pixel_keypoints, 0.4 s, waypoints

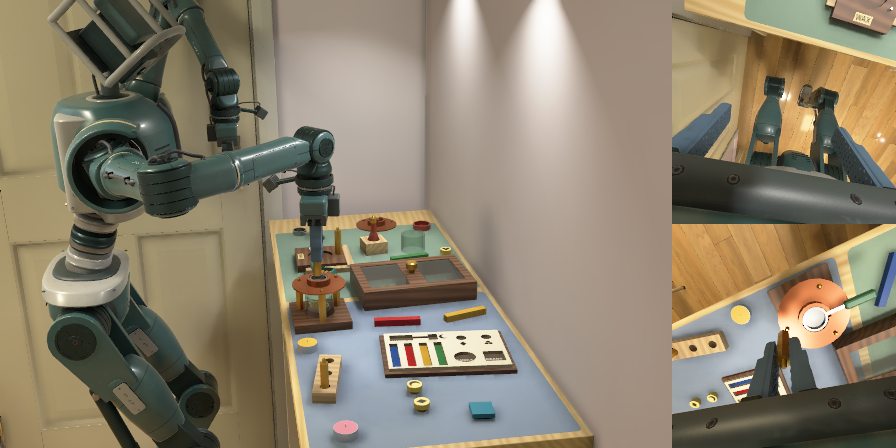R -36 55 1582, 2 94 33, 6 -33 94, 13. L -249 -123 1982, 3 94 33, 13 33 -94, 110. Base. Camera 1594, -3 -94 -33

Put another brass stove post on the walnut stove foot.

R474419584478507586474501580 L390345500
